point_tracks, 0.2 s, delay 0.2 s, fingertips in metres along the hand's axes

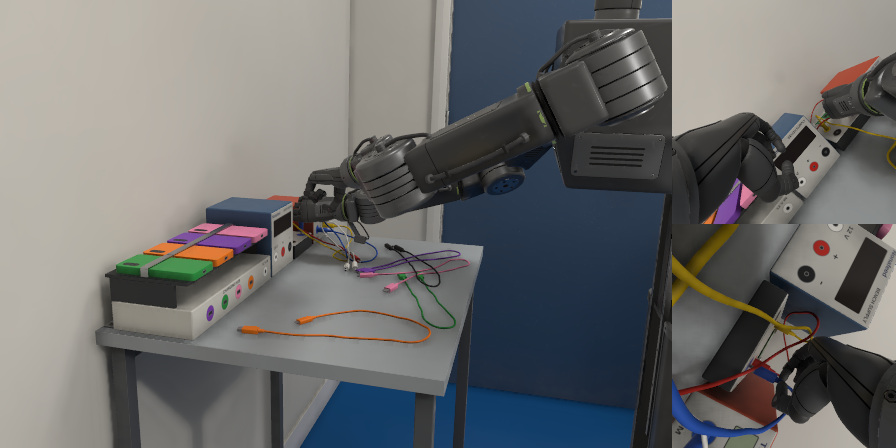R -90 -19 1564, -50 3 86, -86 5 -50, 0, tips 14 31 91, 16 44 93, 5 37 57, -8 35 51, -18 34 45. L -38 -35 1343, -35 82 45, 74 54 -40, 6, tips 14 -26 90, 15 -52 91, 5 -36 62, -8 -34 56, -18 -33 50. Base. Camera 1255, 1 -97 -24
0: (322.0, 212.9, 1.460)
1: (301.5, 214.9, 1.569)
2: (294.1, 215.3, 1.559)
3 thumb: (0.014, 0.031, 0.091)
4 index: (0.016, 0.044, 0.093)
5 middle: (0.005, 0.037, 0.057)
6 ring: (-0.008, 0.035, 0.051)
7 little: (-0.018, 0.034, 0.045)
10: (337.5, 156.1, 1.289)
11: (321.5, 209.5, 1.338)
12: (312.3, 202.9, 1.348)
13 thumb: (0.014, -0.026, 0.090)
14 index: (0.015, -0.052, 0.091)
15 middle: (0.005, -0.036, 0.062)
16 ring: (-0.008, -0.034, 0.056)
17 little: (-0.018, -0.033, 0.050)
base: (0.000, 0.000, 0.000)

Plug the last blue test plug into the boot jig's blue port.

0: (321.6, 213.8, 1.462)
1: (301.8, 217.3, 1.571)
2: (294.4, 217.9, 1.561)
3 thumb: (0.015, 0.034, 0.089)
4 index: (0.017, 0.040, 0.090)
10: (337.3, 156.2, 1.289)
11: (321.4, 209.7, 1.338)
12: (312.1, 202.9, 1.348)
15 middle: (0.005, -0.036, 0.063)
16 ring: (-0.008, -0.035, 0.056)
17 little: (-0.017, -0.033, 0.051)
